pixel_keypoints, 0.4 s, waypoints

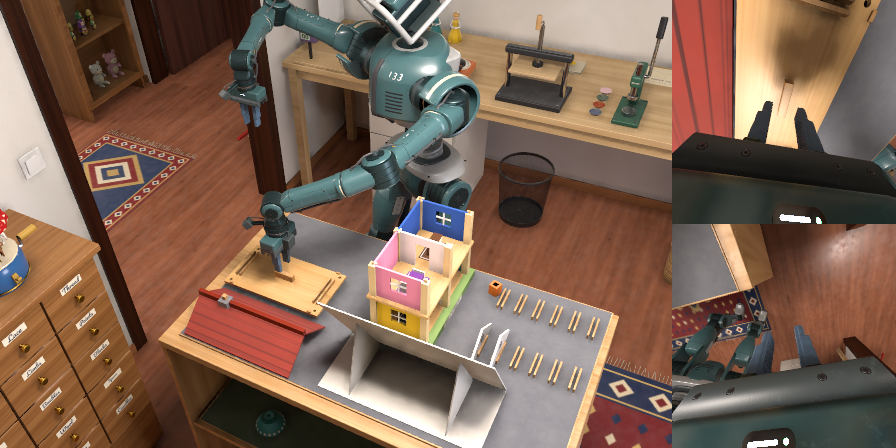R -263 -324 2153, 7 76 65, -87 -28 41, 30. L -151 110 1932, 7 76 65, 49 -59 64, 32. Base. Camera 1419, -6 -76 -65

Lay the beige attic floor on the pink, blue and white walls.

R410295500 L443528516452565516443582516 B500500500
